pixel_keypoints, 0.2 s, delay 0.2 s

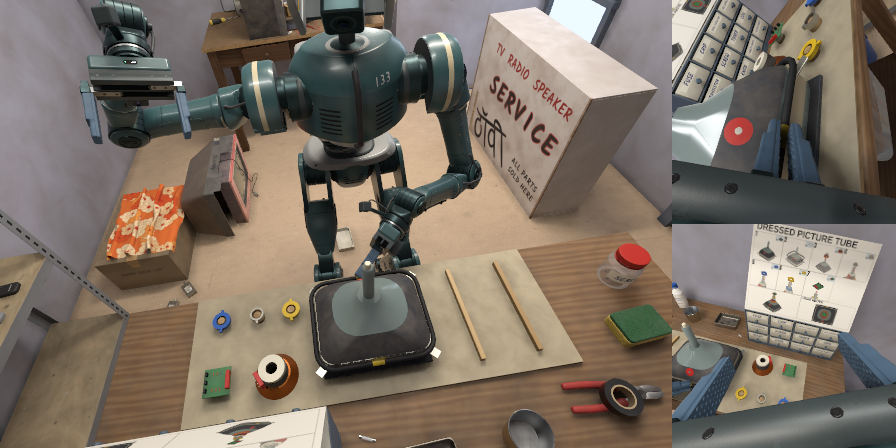R -292 -141 522, 30 93 -22, -88 17 -45, 110. L 58 114 798, -59 80 -16, 3 21 98, 10. Base. Camera 760, -9 -64 -76

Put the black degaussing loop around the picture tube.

R296264500 L552510501523572510524570491 B500500500
